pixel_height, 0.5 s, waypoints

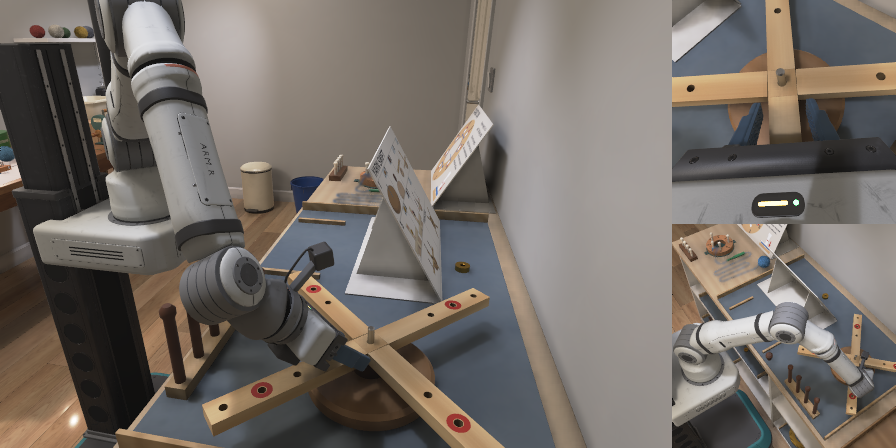R 13 393 483, 60 70 40, 55 1 -84, 51. Base. Camera 480, 0 39 92, 100 1 0

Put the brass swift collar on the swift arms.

R385293146500500500500 B500500500
